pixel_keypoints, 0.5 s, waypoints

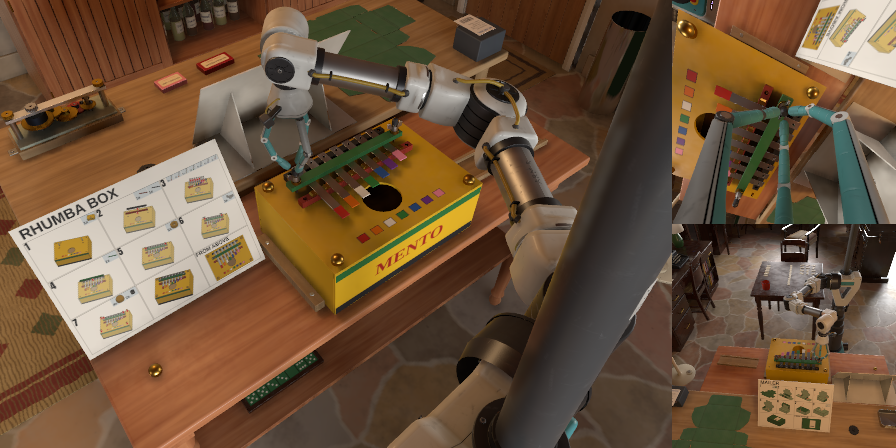R -87 -127 1122, 0 65 76, -55 -63 55, 15, tips 0 -14 200, 13 7 200, -12 7 200. Base. Camera 1759, 0 -66 -76

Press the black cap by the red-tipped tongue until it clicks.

R454341500460413504456405496t500509500i492495500m507495500 B500500500
